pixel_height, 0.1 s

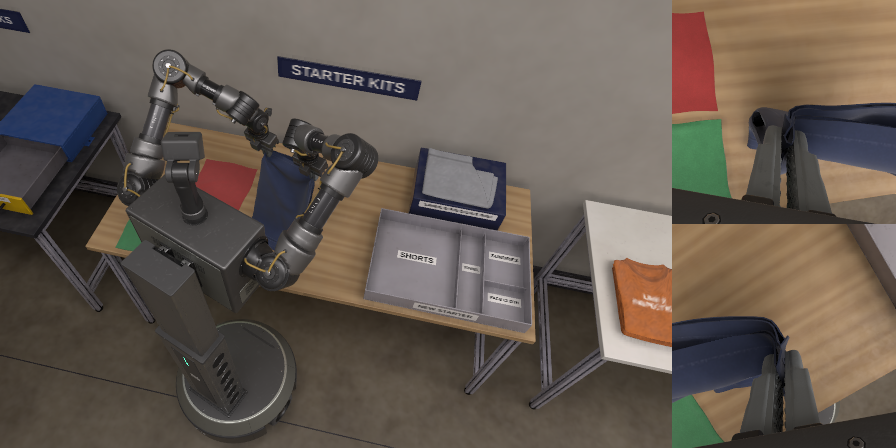R -18 1281 1123, 13 97 20, 85 -1 -53, 4. L -190 1280 1230, 13 97 21, 85 0 -53, 7. Base. Camera 1681, 4 81 58, 100 -5 0

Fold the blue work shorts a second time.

R318174377504500498496 L271151378505500497498 B500500500
